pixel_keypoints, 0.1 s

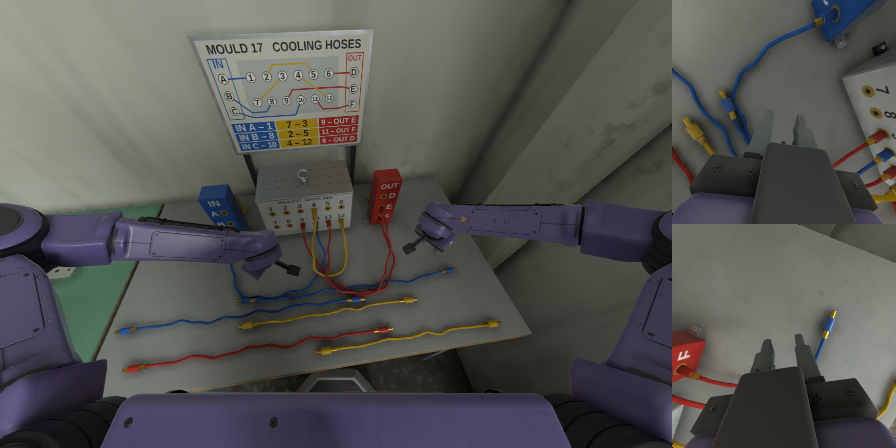R 303 62 712, 30 36 88, 65 60 -46, 31. L -220 123 664, -29 33 90, 50 -75 44, 31. Base. Head 0 52. Camera 1538, 0 -62 -79

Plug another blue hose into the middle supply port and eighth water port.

R604519502597530497609548492 L421561495422566488414590480 B500500500 E501499
